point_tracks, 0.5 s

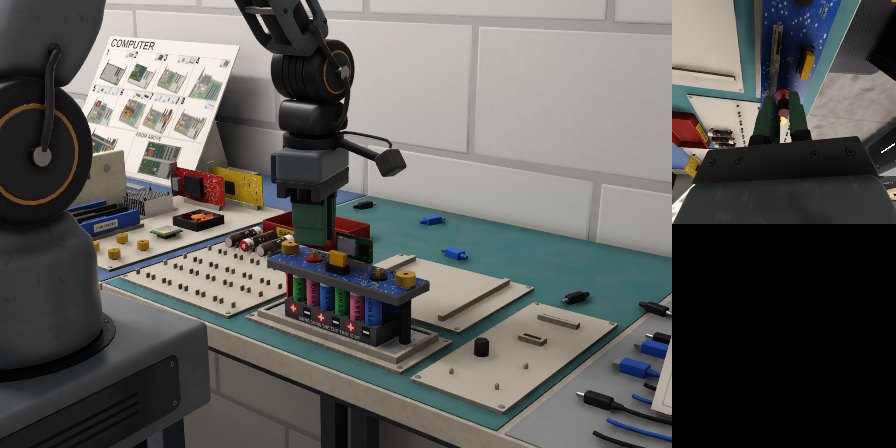R -25 9 1002, 0 96 29, -35 27 -90, 15. Base. Camera 1213, -1 -96 -29
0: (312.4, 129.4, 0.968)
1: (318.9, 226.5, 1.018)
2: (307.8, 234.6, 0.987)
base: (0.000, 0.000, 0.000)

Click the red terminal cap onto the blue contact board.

0: (312.6, 138.7, 0.972)
1: (316.8, 236.7, 1.016)
2: (310.4, 241.5, 0.998)
